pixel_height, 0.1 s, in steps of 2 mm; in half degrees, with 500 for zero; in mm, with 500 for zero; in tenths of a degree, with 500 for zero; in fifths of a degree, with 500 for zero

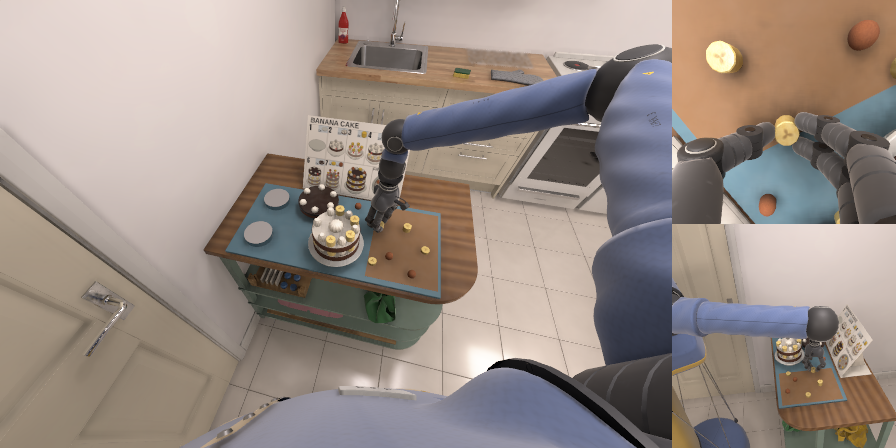R 166 766 620, 0 100 0, -73 0 -69, 19, tips 0 -21 176, 15 21 178, -15 21 178. Base. Head -8 51. Camera 1636, 0 78 62, 100 0 0

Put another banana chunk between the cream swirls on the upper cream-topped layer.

R381217448500502499485t500507498i500494498m500494498 B500500500
